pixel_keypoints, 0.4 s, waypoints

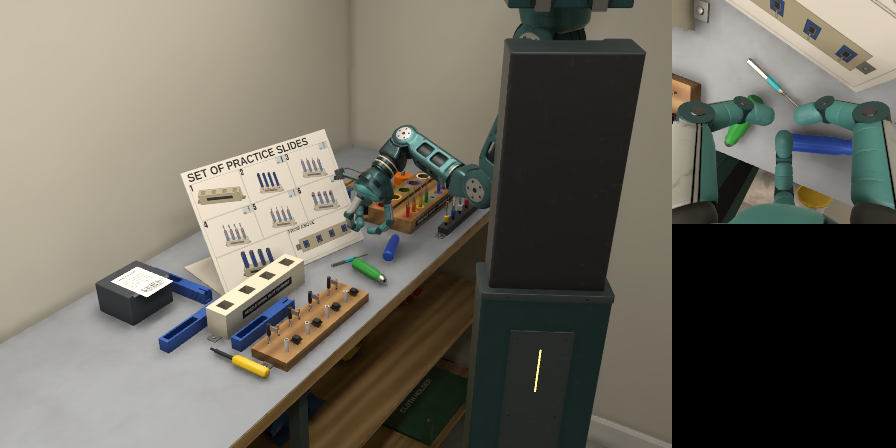R 62 17 1805, -26 91 34, 71 -6 70, 22, tips 0 -19 137, 17 10 137, -17 10 137. Base. Camera 922, -2 -89 -46

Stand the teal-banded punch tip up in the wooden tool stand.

R526462505504532494518533497t500500501i500500500m501500500 B500500500
